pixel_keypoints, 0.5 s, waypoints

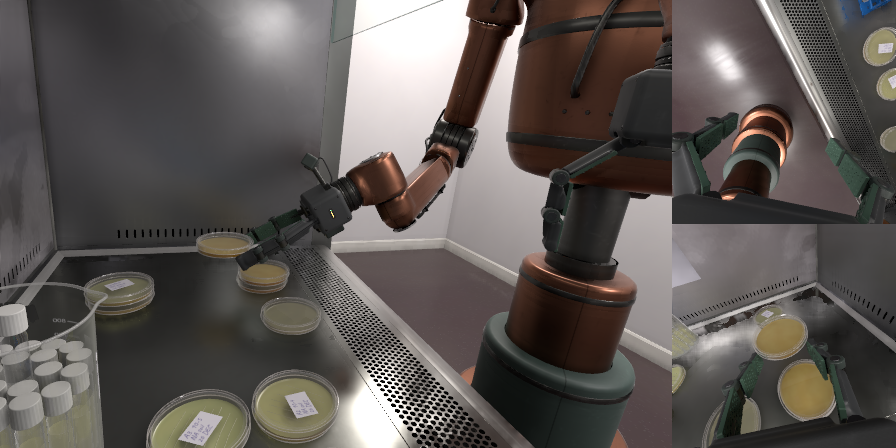R -151 43 638, -87 49 -10, -26 -28 92, 76. L 303 41 379, -10 96 27, -92 -19 35, 138. Camera 1084, 10 -96 -27

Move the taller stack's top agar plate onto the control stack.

R393486360315555370330525376 L832382500
